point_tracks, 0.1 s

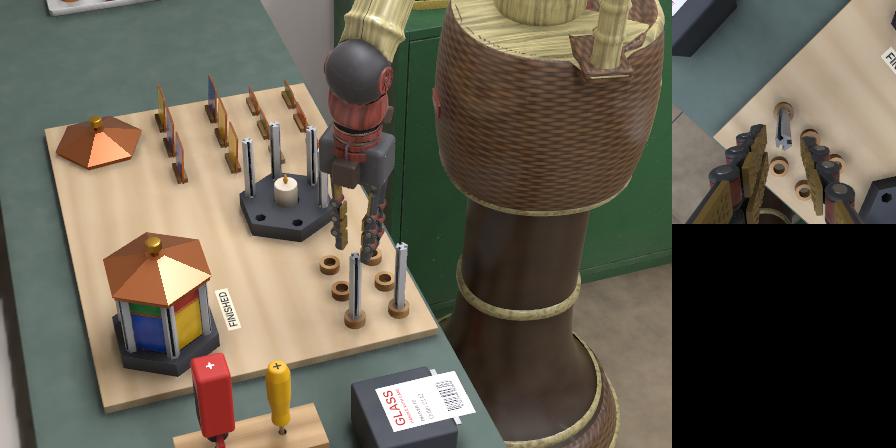R 27 21 1568, 0 76 65, -92 -26 30, 30. Base. Camera 2111, 0 -76 -65
0: (355.5, 170.5, 1.490)
1: (370.9, 242.8, 1.561)
2: (338.3, 233.5, 1.576)
base: (0.000, 0.000, 0.000)

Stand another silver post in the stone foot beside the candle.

0: (356.5, 177.2, 1.498)
1: (371.3, 248.9, 1.569)
2: (338.6, 239.8, 1.583)
